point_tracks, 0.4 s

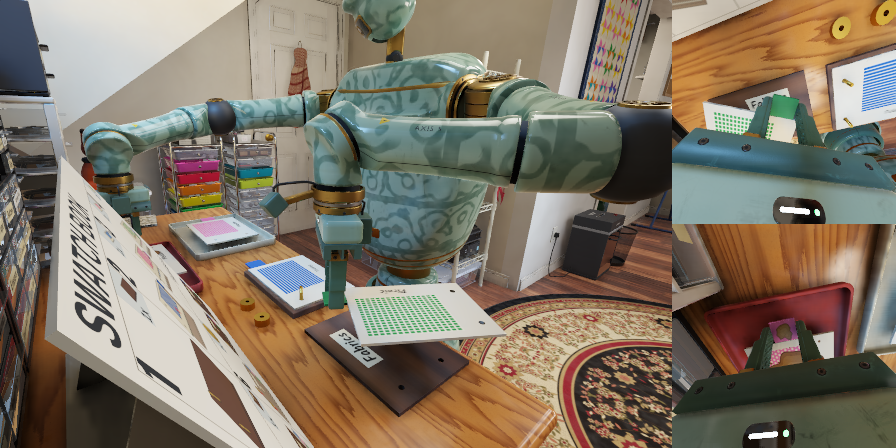R -455 45 725, -1 95 30, 77 -18 62, 33. L -3 96 472, -3 95 30, -14 -30 94, 33. Base. Camera 317, 2 -95 -31
0: (115.2, 189.1, 0.690)
1: (110.9, 246.3, 0.709)
2: (139.1, 241.0, 0.742)
10: (336.2, 209.0, 0.437)
11: (330.8, 282.4, 0.497)
12: (335.9, 300.9, 0.447)
base: (0.000, 0.000, 0.000)

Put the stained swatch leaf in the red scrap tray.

0: (116.5, 194.2, 0.694)
1: (121.2, 249.3, 0.723)
2: (131.9, 247.1, 0.735)
10: (336.1, 209.0, 0.436)
11: (332.2, 287.6, 0.482)
12: (334.2, 294.8, 0.463)
